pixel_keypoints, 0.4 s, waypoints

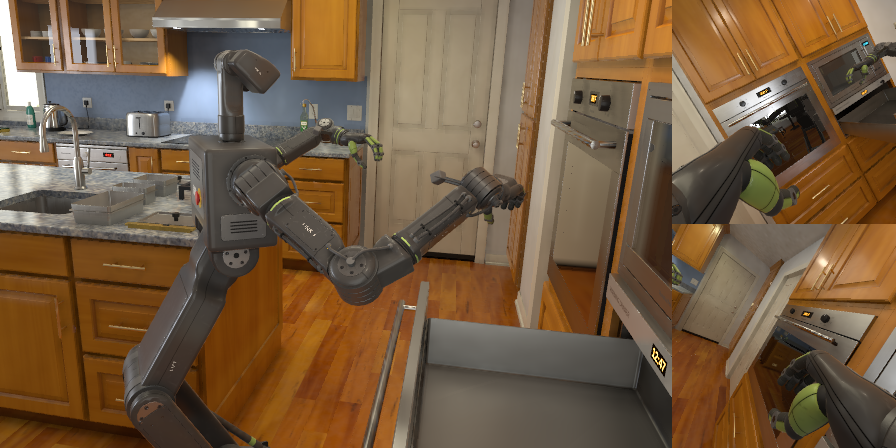R 363 -29 1291, 22 62 76, 52 -73 44, 34, tips 15 22 124, 21 71 126, 4 72 125, -12 72 121, -27 74 109. L 115 -212 1917, 42 89 -20, -74 46 48, 37, tips 15 -21 124, 21 -73 126, 4 -73 125, -12 -74 122, -27 -76 109. Base. Camera 1487, 2 -96 -27

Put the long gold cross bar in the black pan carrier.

R657427498653493499662468499t500500500m500500500r500500500l500500500 L519361499526413500541398497t500500500i500500500m500500500r500500500l500500500 B497504518
